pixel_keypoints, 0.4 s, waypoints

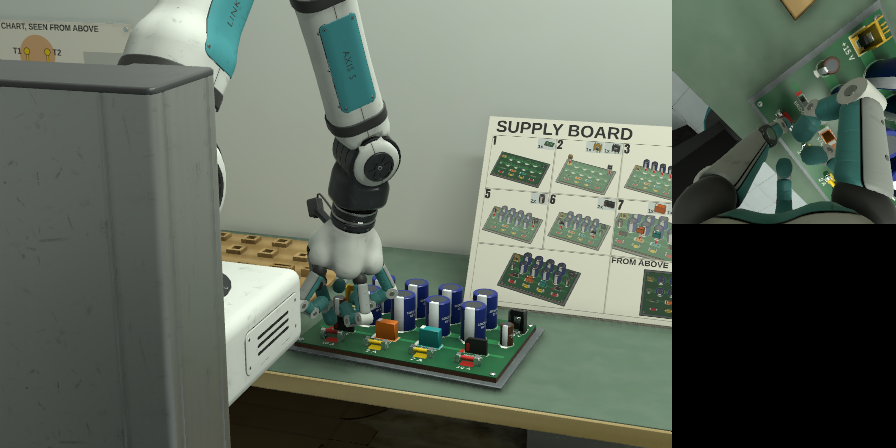R -5 126 1474, -17 86 48, 88 35 -32, 20, tips 0 0 147, 25 -8 108, 16 22 108, -16 22 108, -26 -8 108. Base. Camera 607, -1 -96 -30

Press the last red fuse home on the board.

R511538502481638503509657502t500500500i500500501m501500500r500500500l500500501 B500500500
